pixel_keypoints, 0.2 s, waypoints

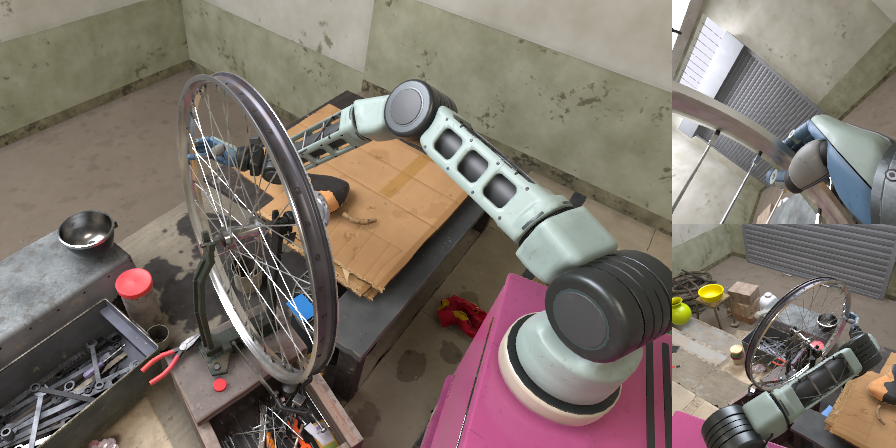R -356 -174 1144, -82 28 -49, -55 -63 55, 15, tips 13 23 105, 18 50 106, 4 51 105, -10 53 102, -23 55 92. Camera 1340, 9 -69 -71

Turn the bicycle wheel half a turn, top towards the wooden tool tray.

R399378500355396503352387498t500505500i500493500m500495500r500494500l500494500
